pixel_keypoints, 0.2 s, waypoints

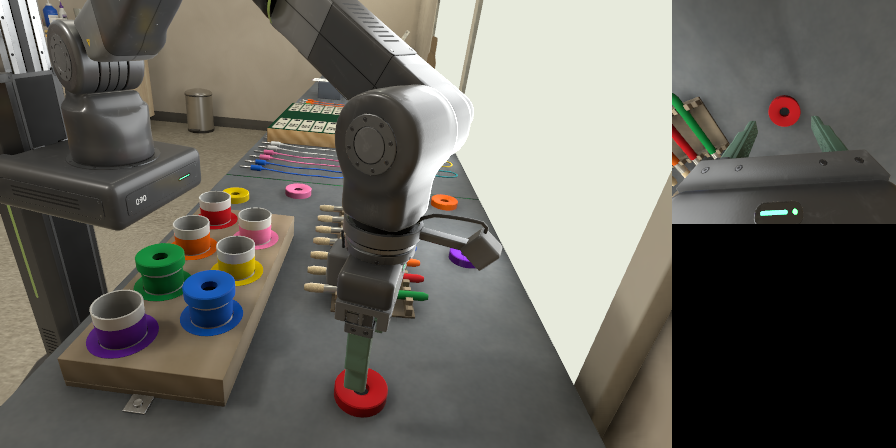R 32 129 438, -7 89 46, -29 42 -86, 78. Camera 382, 7 -89 -46

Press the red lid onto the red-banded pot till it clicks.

R540555517538654514515750517
